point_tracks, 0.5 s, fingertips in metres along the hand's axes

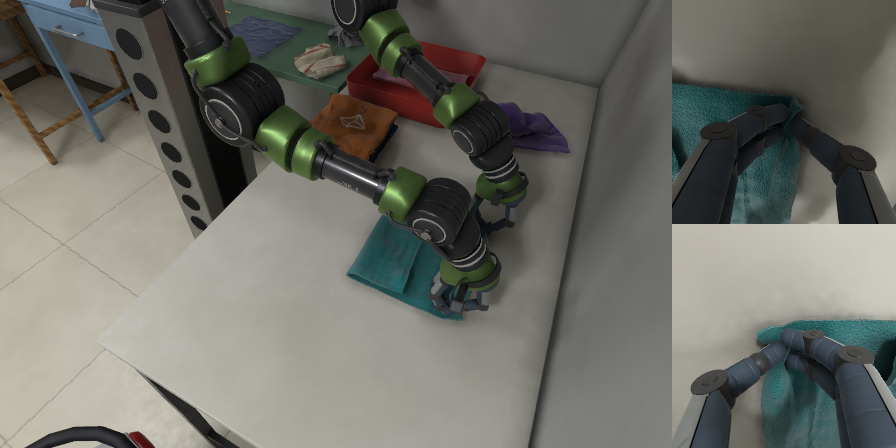R 213 149 720, 0 66 76, -93 -28 24, 0, tips 0 -6 143, 12 6 144, -12 8 145. L 314 5 842, 0 66 75, 89 35 -31, 0, tips 0 11 146, 12 -5 147, -12 -6 147. Base. Camera 659, 0 -65 -76
0: (469.5, 267.4, 0.629)
1: (458.1, 307.1, 0.717)
2: (447.0, 303.4, 0.722)
3 thumb: (0.000, -0.006, 0.143)
4 index: (0.012, 0.006, 0.144)
5 middle: (-0.012, 0.008, 0.145)
10: (501.1, 183.7, 0.752)
11: (488.1, 226.8, 0.839)
12: (478.7, 223.5, 0.845)
13 thumb: (0.000, 0.011, 0.146)
14 index: (0.012, -0.005, 0.147)
15 middle: (-0.012, -0.006, 0.147)
base: (0.000, 0.000, 0.000)

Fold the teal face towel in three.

0: (452.9, 250.1, 0.619)
1: (449.9, 294.4, 0.703)
2: (438.4, 291.3, 0.710)
3 thumb: (0.000, -0.003, 0.141)
4 index: (0.012, 0.003, 0.143)
5 middle: (-0.012, 0.002, 0.143)
10: (489.3, 167.6, 0.742)
11: (482.3, 214.2, 0.825)
12: (472.5, 211.5, 0.832)
13 thumb: (0.000, -0.003, 0.141)
14 index: (0.012, 0.003, 0.143)
15 middle: (-0.012, 0.003, 0.143)
